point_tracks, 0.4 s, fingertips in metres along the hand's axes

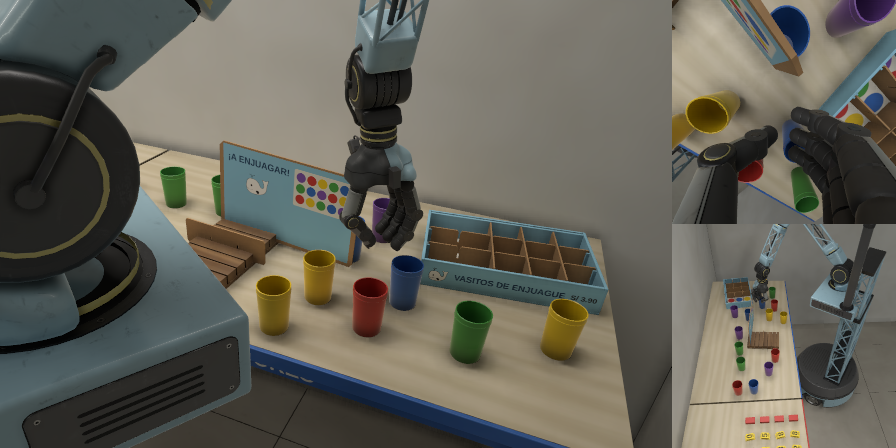R 78 17 915, 5 86 52, 92 -24 30, 15, tips 0 -21 175, 30 17 178, 0 18 177, -30 18 178. Base. Camera 584, 5 -87 -49
0: (377.9, 172.1, 0.853)
1: (369.7, 234.8, 0.910)
2: (387.0, 230.1, 0.920)
3 thumb: (0.000, -0.021, 0.175)
4 index: (0.030, 0.017, 0.178)
5 middle: (0.000, 0.018, 0.177)
6 ring: (-0.030, 0.018, 0.178)
base: (0.000, 0.000, 0.000)

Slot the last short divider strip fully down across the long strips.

0: (318.9, 171.2, 0.837)
1: (314.6, 235.3, 0.893)
2: (331.0, 228.6, 0.909)
